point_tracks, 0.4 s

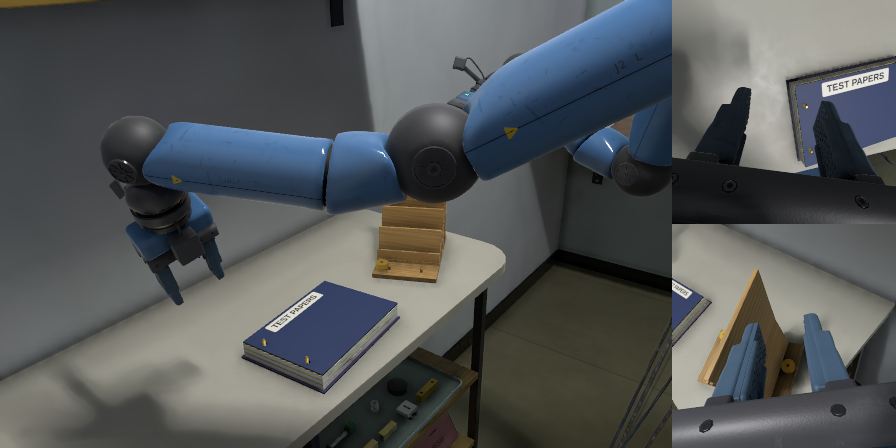R 198 -186 1179, -81 58 8, -13 -30 95, 34. L -194 77 770, 10 70 70, 77 -50 39, 54. Base. Camera 1336, -5 -91 -41
0: (477.2, 100.5, 1.170)
1: (433.3, 136.5, 1.153)
2: (426.0, 132.6, 1.204)
10: (166.2, 216.9, 0.686)
11: (216.8, 264.8, 0.784)
12: (169.9, 294.1, 0.756)
base: (0.000, 0.000, 0.000)

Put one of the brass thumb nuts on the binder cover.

0: (452.5, 125.4, 1.252)
1: (428.5, 166.1, 1.205)
2: (412.3, 162.7, 1.249)
10: (163.5, 215.7, 0.686)
11: (207.0, 269.3, 0.779)
12: (173.8, 290.9, 0.756)
